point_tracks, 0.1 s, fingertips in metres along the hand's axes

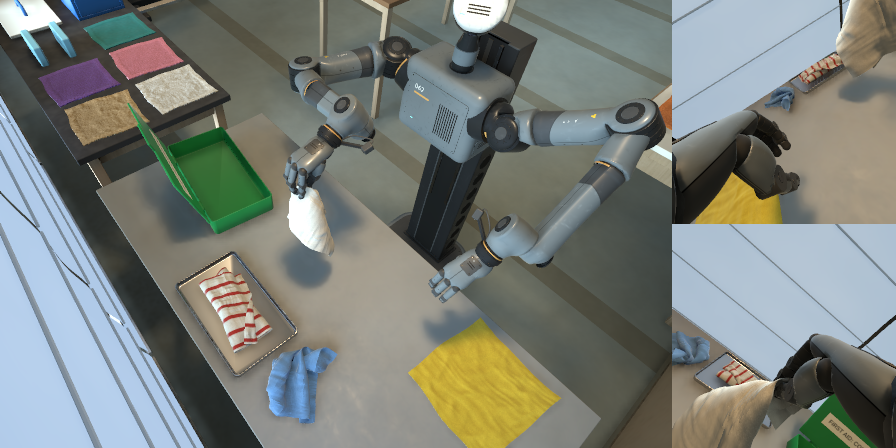R -85 -79 1043, -28 74 61, -70 27 -66, 0, tips 16 39 124, 24 50 125, 6 49 125, -13 48 121. L 273 147 1071, -13 48 87, 82 -45 37, 35, tips 17 -21 124, 26 -73 125, 6 -73 125, -15 -73 121. Base. Camera 1106, 3 -60 -80
0: (312.6, 149.5, 0.970)
1: (303.4, 189.9, 1.049)
2: (297.3, 191.7, 1.036)
3 thumb: (0.016, 0.039, 0.124)
4 index: (0.024, 0.050, 0.125)
5 middle: (0.006, 0.049, 0.125)
6 ring: (-0.013, 0.048, 0.121)
10: (461.5, 262.4, 0.966)
11: (450.8, 275.7, 1.081)
12: (435.0, 286.5, 1.061)
13 thumb: (0.017, -0.021, 0.124)
14 index: (0.026, -0.073, 0.125)
15 middle: (0.006, -0.073, 0.125)
16 ring: (-0.015, -0.073, 0.121)
base: (0.000, 0.000, 0.000)

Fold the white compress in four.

0: (311.9, 148.6, 0.969)
1: (302.9, 189.3, 1.048)
2: (296.9, 191.3, 1.035)
3 thumb: (0.022, 0.078, 0.103)
4 index: (0.022, 0.027, 0.114)
5 middle: (0.006, 0.036, 0.118)
6 ring: (-0.013, 0.049, 0.121)
10: (461.6, 262.3, 0.966)
11: (450.9, 275.6, 1.081)
12: (435.2, 286.4, 1.061)
13 thumb: (0.017, -0.020, 0.124)
